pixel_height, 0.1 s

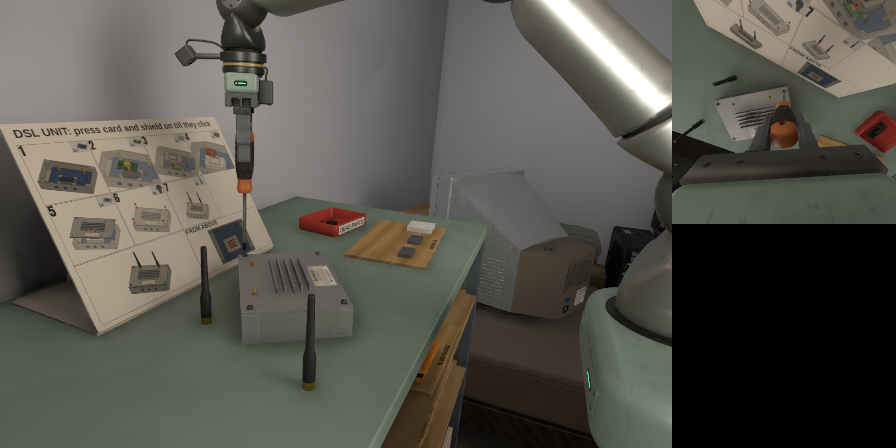R -144 97 733, 0 100 0, -12 0 99, 31. Base. Camera 322, 1 28 96, 100 -4 0

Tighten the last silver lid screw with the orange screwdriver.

R244152225500441500491
